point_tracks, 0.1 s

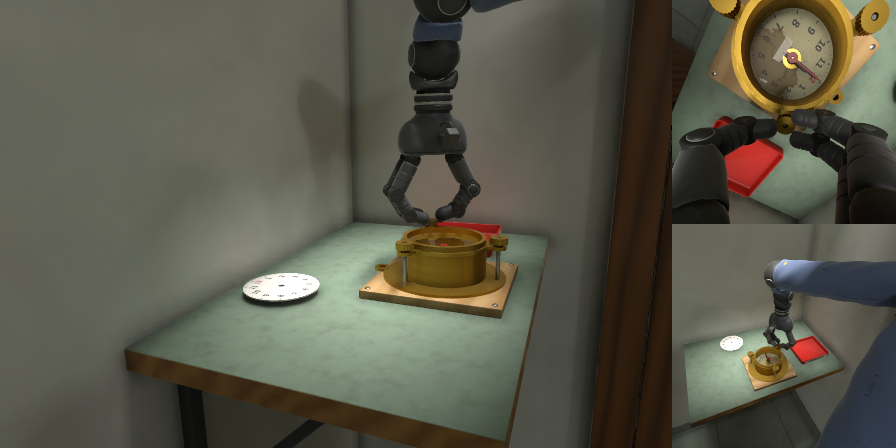R 159 -6 836, 3 97 23, -99 6 -12, 14, tips 0 -19 158, 15 17 160, -15 18 160. Base. Camera 279, -3 -97 -23
0: (431.3, 147.2, 0.808)
1: (440.1, 219.1, 0.838)
2: (420.3, 220.3, 0.834)
3: (0.000, -0.019, 0.158)
4: (0.015, 0.017, 0.160)
5: (-0.015, 0.018, 0.160)
base: (0.000, 0.000, 0.000)

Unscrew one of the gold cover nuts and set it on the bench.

0: (431.2, 147.5, 0.808)
1: (434.7, 219.1, 0.841)
2: (425.8, 220.9, 0.830)
3: (0.000, -0.009, 0.152)
4: (0.015, 0.009, 0.156)
5: (-0.015, 0.007, 0.155)
